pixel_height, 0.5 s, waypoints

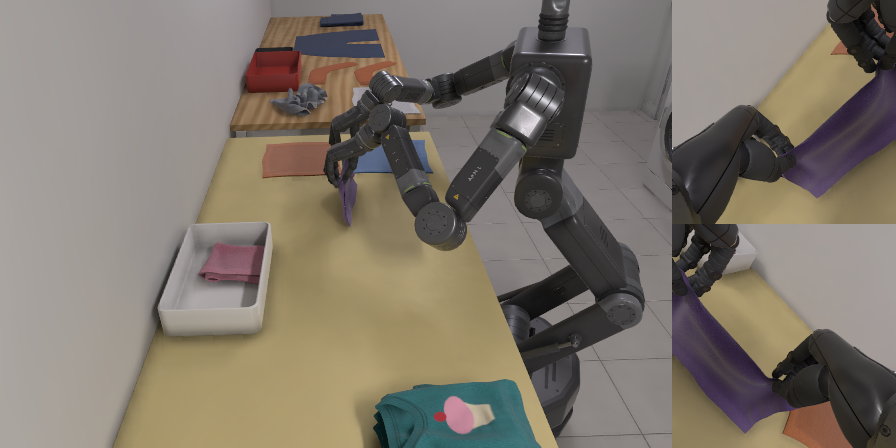R -1 686 1488, -13 99 2, -97 -12 -19, 0, tips 15 36 125, 22 51 126, 2 49 125, -13 47 122, -28 49 110. L -8 687 1316, -13 99 0, 95 12 -29, 1, tips 16 -38 125, 21 -53 126, 5 -55 126, -13 -47 122, -28 -48 109. Base. Camera 823, -1 53 85, 100 3 0

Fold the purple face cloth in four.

R340143159504532513500t506539479i496476488m503490495r500501500l500500500 L319168158505532513499t504462479i498523489m499512494r500500500l500499500 B500500500
